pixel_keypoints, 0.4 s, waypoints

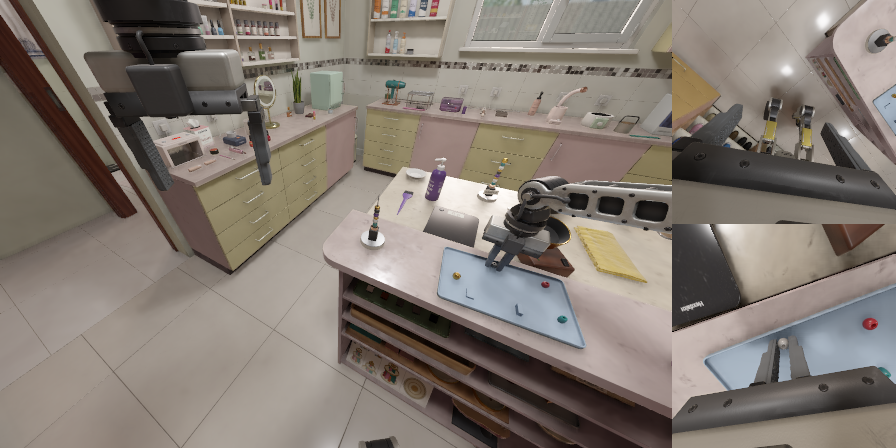R 405 101 571, 0 77 63, 82 36 -44, 14. L -148 -59 274, 0 77 64, 99 -7 9, 110. Base. Camera 1194, 0 -77 -64

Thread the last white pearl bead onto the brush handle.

R684494477652546477664553483 B500500500
